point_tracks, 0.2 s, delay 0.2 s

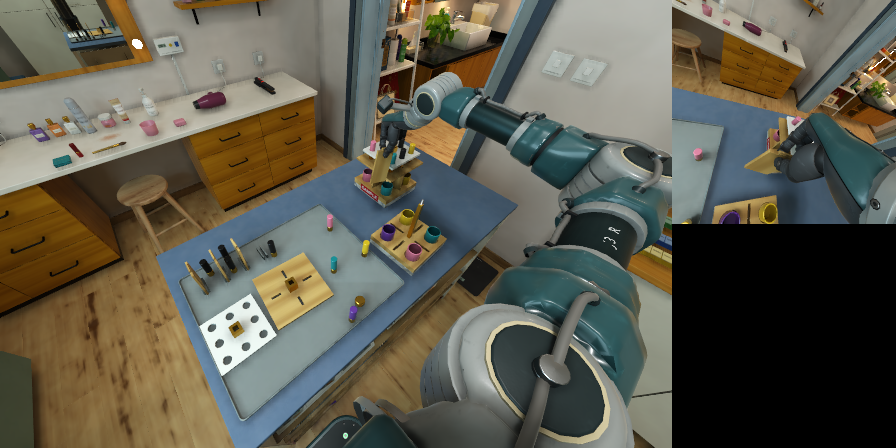R 137 -205 711, -13 65 75, -25 -75 61, 0, tips 15 38 124, 17 53 126, 6 45 63, -10 43 56, -22 42 50. Base. Head -39 48. Camera 713, 1 -65 -76
0: (397.1, 107.9, 0.622)
1: (385.0, 152.3, 0.705)
2: (382.4, 148.2, 0.717)
3: (0.015, 0.038, 0.124)
4: (0.017, 0.053, 0.126)
5: (0.006, 0.045, 0.063)
6: (-0.010, 0.043, 0.056)
7: (-0.022, 0.042, 0.050)
base: (0.000, 0.000, 0.000)
head: (-0.683, 0.837)

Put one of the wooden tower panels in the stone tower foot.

0: (439.8, 111.5, 0.603)
1: (422.8, 157.4, 0.684)
2: (417.8, 153.4, 0.695)
3: (0.019, 0.059, 0.116)
4: (0.020, 0.031, 0.116)
6: (-0.010, 0.042, 0.056)
